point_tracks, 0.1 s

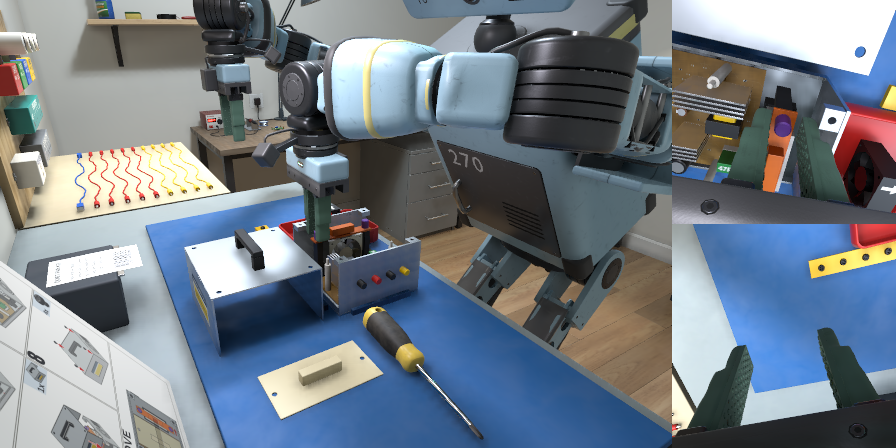R -192 -174 809, 1 91 41, 49 35 -80, 50. L -28 8 659, 1 91 41, -48 -35 80, 21. Base. Camera 365, -1 -92 -40
0: (225.8, 62.7, 0.760)
1: (227.8, 127.4, 0.837)
2: (238.8, 134.0, 0.781)
10: (314.6, 151.5, 0.610)
11: (311.1, 223.6, 0.675)
12: (323.0, 233.2, 0.642)
base: (0.000, 0.000, 0.000)

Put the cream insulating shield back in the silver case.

0: (225.8, 62.7, 0.760)
1: (227.8, 127.3, 0.837)
2: (238.8, 133.9, 0.781)
10: (314.4, 142.0, 0.603)
11: (310.8, 215.7, 0.668)
12: (322.9, 225.1, 0.635)
